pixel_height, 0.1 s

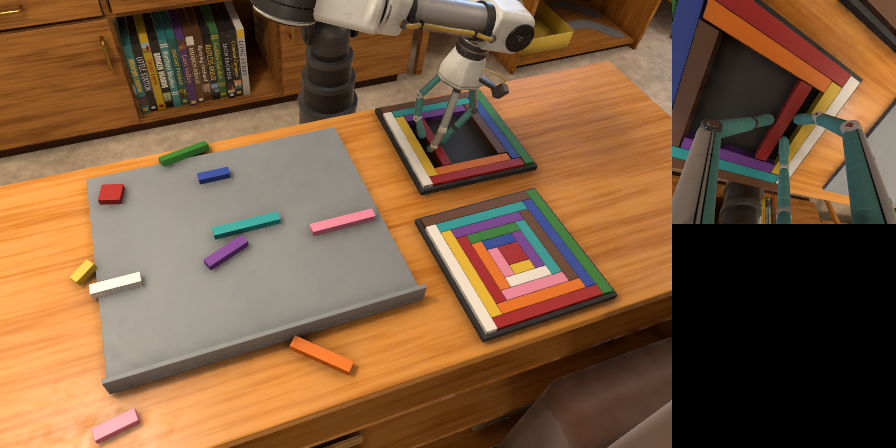R 223 750 831, -17 98 -5, -94 -18 -29, 33, tips 0 -23 199, 20 11 199, -20 11 200. Base. Camera 776, 3 78 63, 100 -4 0

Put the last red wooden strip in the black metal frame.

R430137030494500517501t500500500i500500500m500500500 B500500500
